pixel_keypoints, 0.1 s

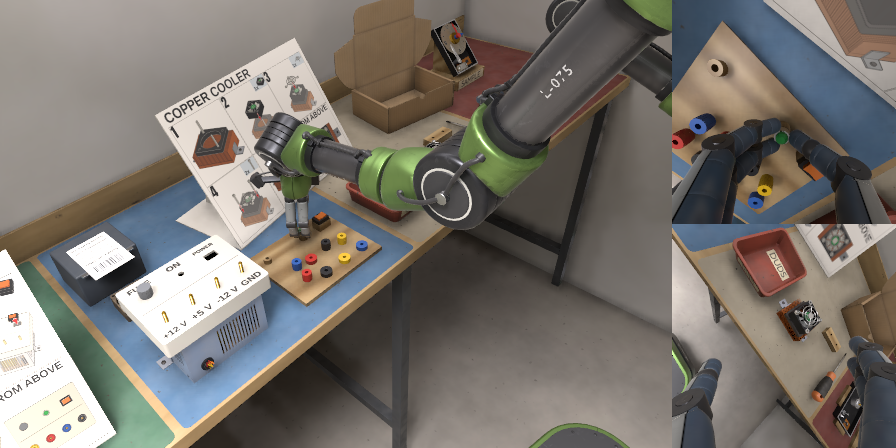R 317 -183 1039, -39 41 83, -25 -91 33, 126, tips 0 -75 146, 12 74 147, -12 74 147. L -67 6 1064, 6 81 59, 8 -59 80, 8, tips 0 13 146, 12 -12 147, -12 -11 147. Base. Camera 703, -7 -78 -63

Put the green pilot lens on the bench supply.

R706301500i500500500m500500500 L459424499467498497465506502t500490495i500508496m500508496 B500500500
